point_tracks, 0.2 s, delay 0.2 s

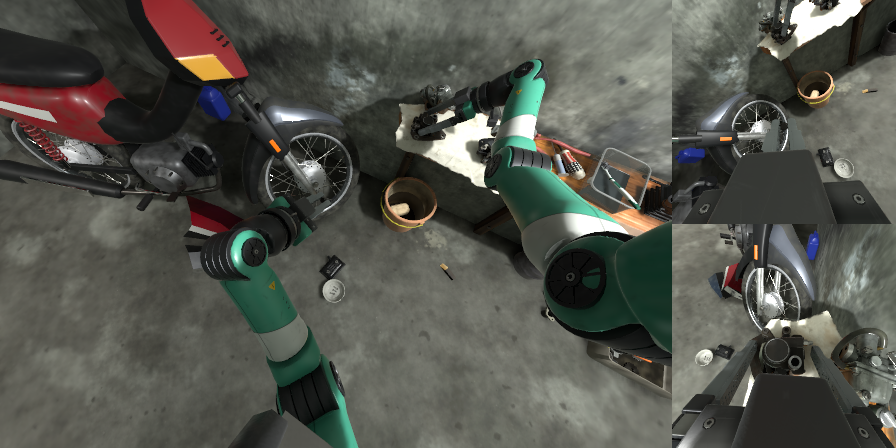R 283 -318 695, -60 1 80, 42 -85 33, 80. L -31 -50 488, 39 -37 84, 64 77 4, 11. Base. Camera 578, 0 -36 -93
0: (467.7, 103.6, 0.600)
1: (421.5, 132.0, 0.679)
2: (430.6, 109.5, 0.712)
10: (289.8, 219.2, 0.387)
11: (325.2, 205.3, 0.489)
12: (316.2, 194.4, 0.488)
base: (0.000, 0.000, 0.000)

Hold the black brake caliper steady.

0: (465.7, 104.6, 0.604)
1: (420.0, 132.7, 0.683)
2: (429.1, 110.3, 0.716)
10: (289.8, 219.1, 0.387)
11: (323.7, 203.4, 0.489)
12: (317.7, 196.2, 0.488)
base: (0.000, 0.000, 0.001)
